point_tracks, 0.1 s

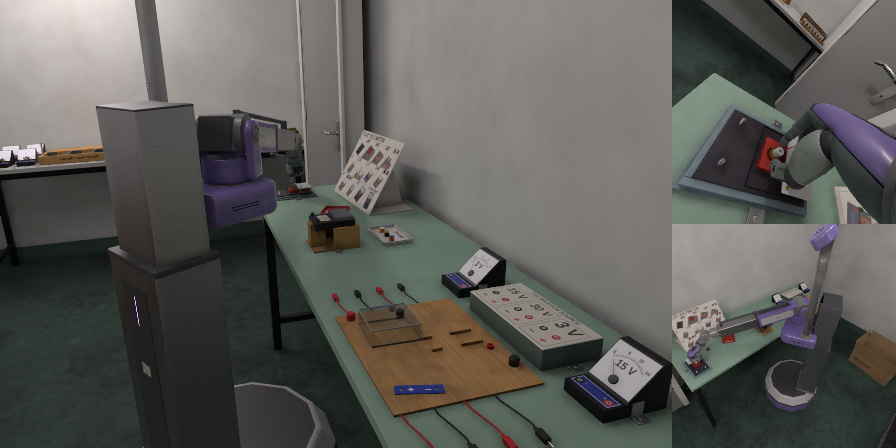R -192 -181 2362, 4 95 31, -6 -30 95, 9, tips 15 28 122, 15 68 123, 7 36 87, -9 31 78, -19 32 70. Base. Camera 606, -4 -95 -31
0: (289.8, 155.1, 2.325)
1: (291.5, 182.8, 2.348)
2: (291.6, 181.3, 2.376)
3: (0.015, 0.028, 0.122)
4: (0.015, 0.068, 0.123)
5: (0.007, 0.036, 0.087)
6: (-0.009, 0.031, 0.078)
7: (-0.019, 0.032, 0.070)
base: (0.000, 0.000, 0.000)

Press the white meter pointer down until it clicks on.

0: (289.9, 155.6, 2.326)
1: (291.6, 183.3, 2.349)
2: (291.7, 181.8, 2.376)
3: (0.014, 0.028, 0.122)
5: (0.007, 0.037, 0.087)
7: (-0.018, 0.032, 0.070)
